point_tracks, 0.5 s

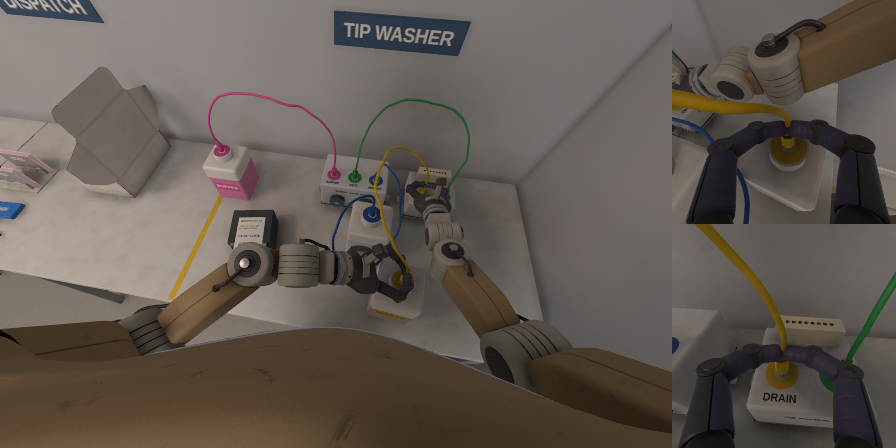R 262 -120 756, 11 -63 77, 99 11 -5, 0, tips 0 -9 130, 0 6 131. L 149 96 526, 89 12 44, 15 84 -53, 0, tips 0 11 130, 0 -4 131. Base. Head 6 60. Camera 1520, 0 -50 -87
0: (431.9, 205.6, 0.664)
1: (421.0, 181.6, 0.757)
2: (427.9, 182.3, 0.756)
3: (0.000, -0.009, 0.130)
4: (0.000, 0.006, 0.131)
10: (357.8, 267.8, 0.473)
11: (409.4, 274.9, 0.520)
12: (406.5, 265.8, 0.531)
13: (0.000, 0.011, 0.130)
14: (0.000, -0.004, 0.131)
base: (0.000, 0.000, 0.000)
head: (0.099, 1.049)

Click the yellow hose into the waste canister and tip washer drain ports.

0: (429.2, 211.1, 0.681)
1: (418.7, 187.2, 0.774)
2: (425.5, 187.8, 0.773)
3: (0.000, 0.009, 0.116)
4: (0.000, -0.021, 0.108)
10: (356.5, 274.1, 0.492)
11: (406.3, 280.9, 0.540)
12: (403.8, 271.5, 0.550)
13: (0.000, -0.008, 0.116)
14: (0.000, 0.024, 0.106)
head: (0.099, 1.047)
